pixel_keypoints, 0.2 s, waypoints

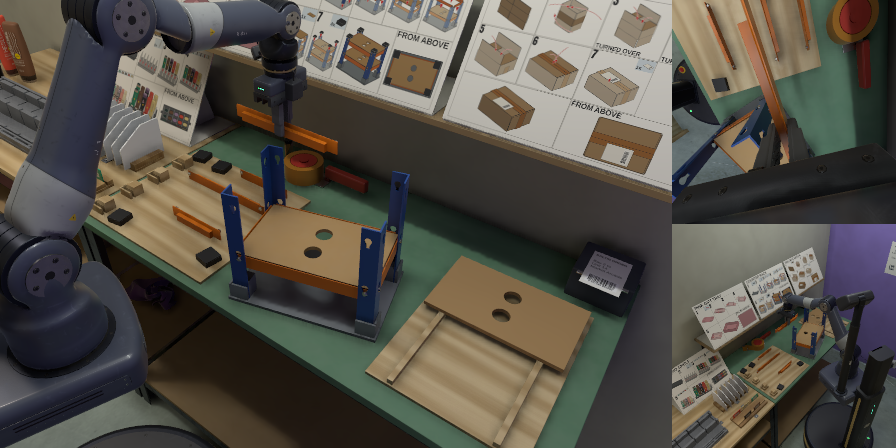R -111 -201 1123, -2 79 62, 59 -49 64, 12. Base. Camera 817, 2 -79 -62

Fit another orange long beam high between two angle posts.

R458263474457350480463345473 B500500500
